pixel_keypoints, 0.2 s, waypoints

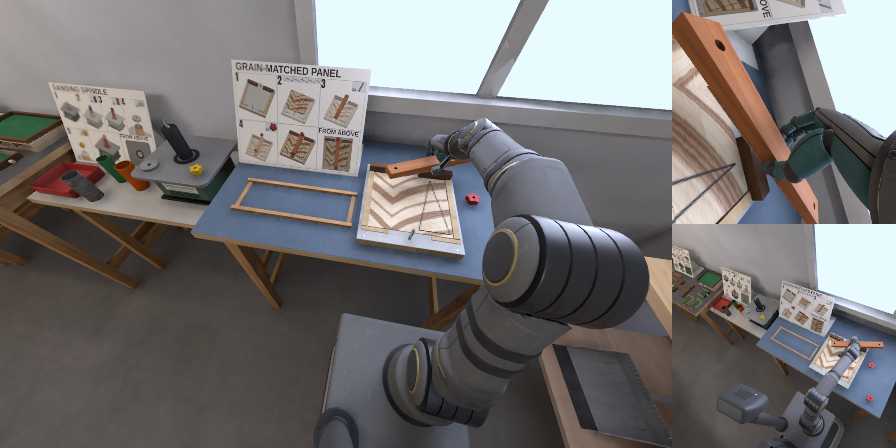R 289 -183 646, 27 34 90, -29 -86 41, 31, tips 13 17 104, 20 60 105, 5 60 105. Base. Camera 1371, 0 -60 -80

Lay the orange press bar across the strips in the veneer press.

R605367468599416485590403474t502526492i499486496m499487496 B500499500
